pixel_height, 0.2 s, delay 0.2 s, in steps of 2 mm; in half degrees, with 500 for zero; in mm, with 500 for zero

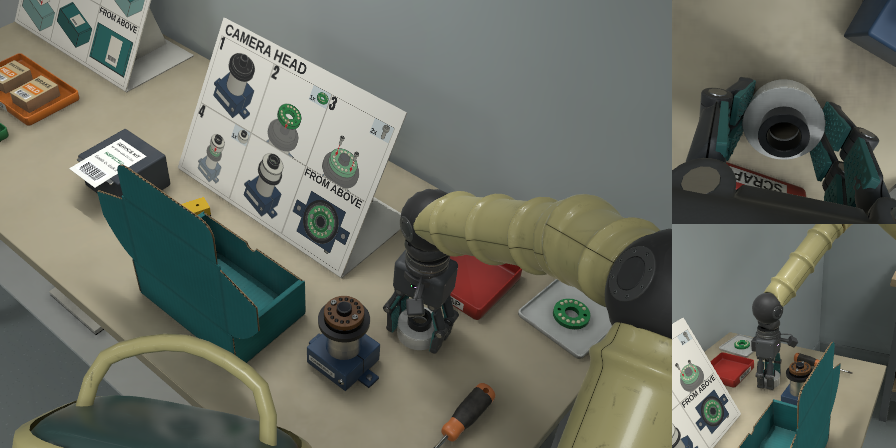R 136 1032 828, 0 100 0, -84 0 54, 64. Camera 1832, 0 70 72, 100 -1 0

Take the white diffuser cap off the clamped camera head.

R418325400500500500522
